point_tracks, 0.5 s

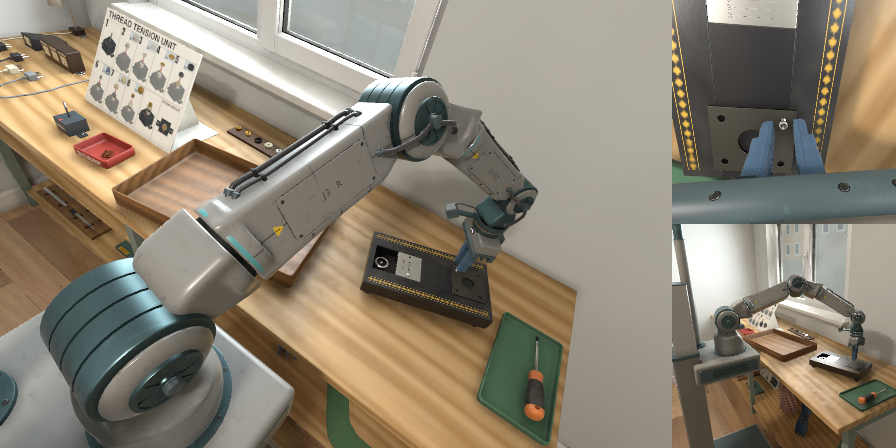R 302 93 826, -18 70 69, 9 -69 72, 18. Base. Camera 662, 18 -70 -69
0: (485.0, 227.4, 0.743)
1: (462.1, 267.9, 0.812)
2: (459.4, 255.8, 0.839)
base: (0.000, 0.000, 0.000)

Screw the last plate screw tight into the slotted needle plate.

0: (484.7, 228.2, 0.745)
1: (467.7, 266.5, 0.823)
2: (453.2, 258.5, 0.833)
